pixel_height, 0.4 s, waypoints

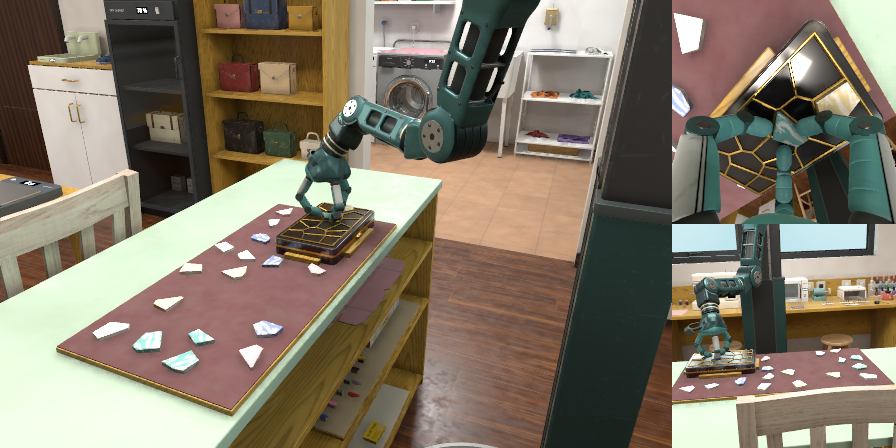R -17 450 1083, 0 100 0, 99 0 -15, 31, tips 0 -24 136, 21 12 136, -21 12 136. Base. Camera 506, 0 40 92, 100 0 0

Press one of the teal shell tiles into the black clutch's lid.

R330213064500500500480t500508500i493496500m507496500 B500500500
